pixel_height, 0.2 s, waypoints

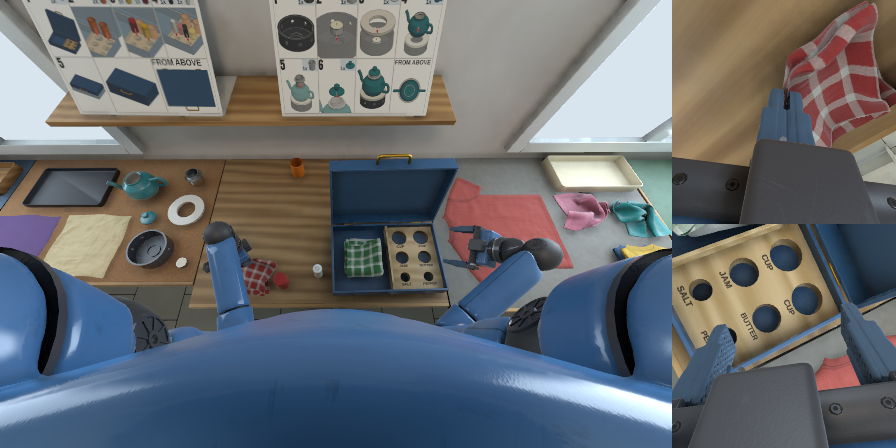R 361 698 281, -48 78 41, 26 -31 91, 93. L -322 838 276, 2 100 -2, 61 -3 -79, 3. Base. Head 0 63. Camera 892, 0 89 45, 100 0 0

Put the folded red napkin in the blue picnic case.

R452245194 L245260064501500501497 B500500500
